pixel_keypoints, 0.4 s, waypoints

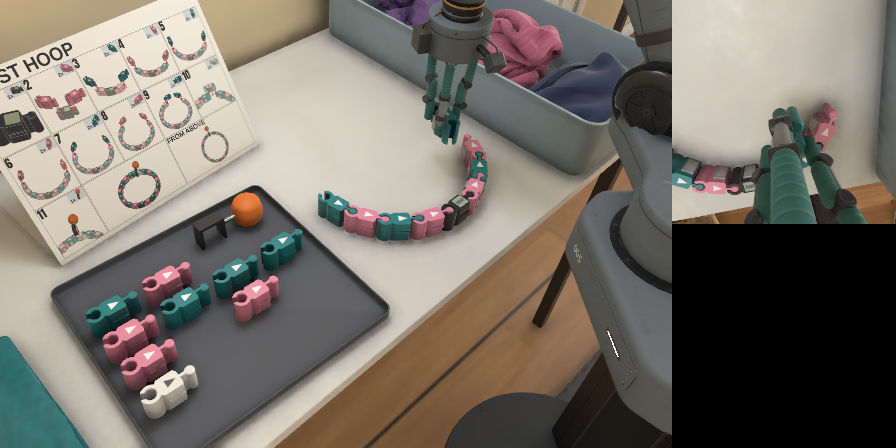R 186 -186 1086, -3 69 72, 25 -70 67, 37. Base. Camera 766, 3 -68 -73

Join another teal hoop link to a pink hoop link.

R634245562623341562621318554 B500500500
